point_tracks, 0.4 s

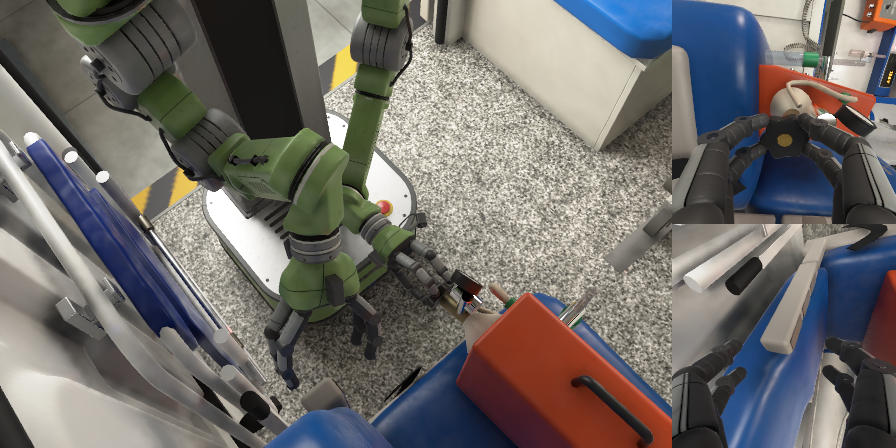R -13 169 850, 7 91 42, 89 -25 39, 93, tips 18 -54 147, 18 54 147, -18 54 147, -18 -54 147. L 184 119 1205, 66 66 -37, -4 -46 -89, 30, tips 20 22 146, 18 -24 146, -18 -27 146, -18 29 147. Camera 1740, -9 -41 -91
0: (317.4, 273.3, 0.800)
1: (284.1, 370.6, 0.828)
2: (363.2, 341.8, 0.872)
3: (0.018, -0.054, 0.147)
4: (0.018, 0.054, 0.147)
5: (-0.018, 0.054, 0.147)
6: (-0.018, -0.054, 0.147)
10: (391.4, 244.3, 1.249)
11: (438.7, 283.6, 1.183)
12: (436.0, 293.9, 1.228)
13: (0.020, 0.022, 0.146)
14: (0.018, -0.024, 0.146)
15: (-0.018, -0.027, 0.146)
16: (-0.018, 0.029, 0.147)

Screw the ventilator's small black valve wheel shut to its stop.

0: (317.0, 274.0, 0.799)
1: (283.8, 371.2, 0.828)
2: (362.9, 342.3, 0.872)
3: (0.018, -0.055, 0.147)
10: (390.4, 245.4, 1.250)
11: (436.3, 287.3, 1.191)
12: (435.7, 293.2, 1.223)
13: (0.019, 0.000, 0.137)
14: (0.019, 0.008, 0.132)
15: (-0.016, 0.002, 0.135)
16: (-0.017, -0.007, 0.132)
